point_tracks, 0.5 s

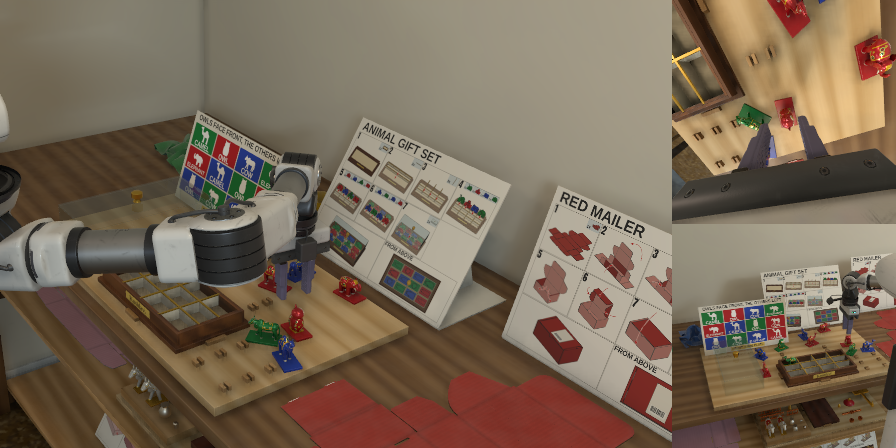R -74 115 1584, -6 89 44, 85 -19 49, 39. Base. Camera 913, 5 -89 -44
0: (295.7, 227.2, 1.530)
1: (278.3, 291.4, 1.569)
2: (307.5, 283.9, 1.598)
base: (0.000, 0.000, 0.000)

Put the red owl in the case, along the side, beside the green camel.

0: (302.8, 237.8, 1.530)
1: (285.3, 301.8, 1.568)
2: (314.4, 294.1, 1.597)
